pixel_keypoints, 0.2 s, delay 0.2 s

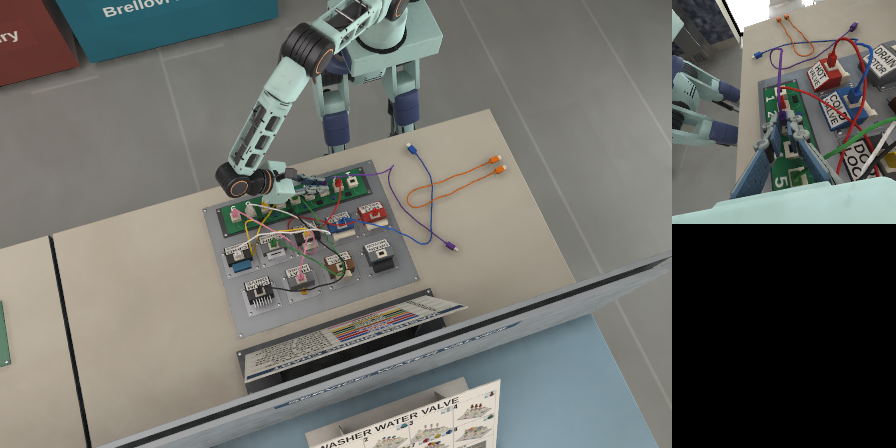R -46 -104 1636, 71 0 70, 32 88 -34, 11. Base. Camera 1550, 3 -37 -93

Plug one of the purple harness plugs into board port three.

R448439500480437499483447502
